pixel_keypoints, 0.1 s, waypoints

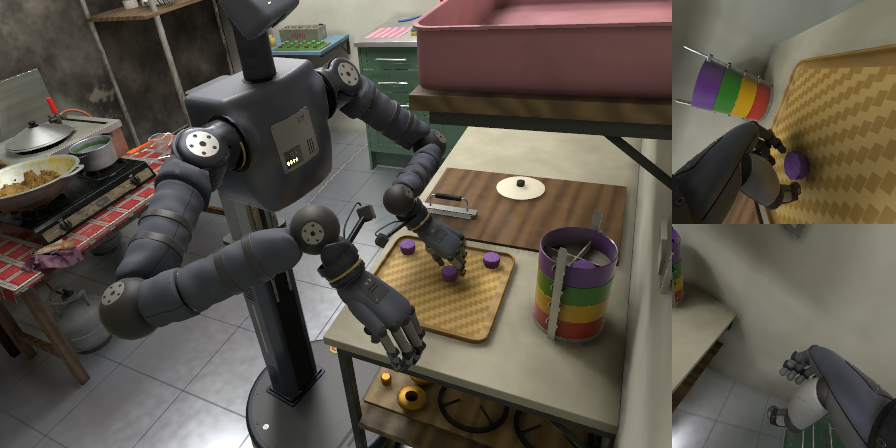R 88 186 771, 14 83 55, 79 24 -56, 47, tips 15 16 124, 21 78 125, 4 79 125, -12 79 122, -28 81 109. L 283 106 1223, 41 60 69, -65 -34 68, 30, tips 15 -16 124, 15 -78 125, 6 -44 74, -10 -40 66, -21 -39 60. Base. Camera 833, -14 -83 -55

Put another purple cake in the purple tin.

R549590499538666498572688501t500500500i500500500m500500500r500500500l500500500 L601528505604562507623576503t500501500i500500500m500500499r500500500l499499499 B500500500
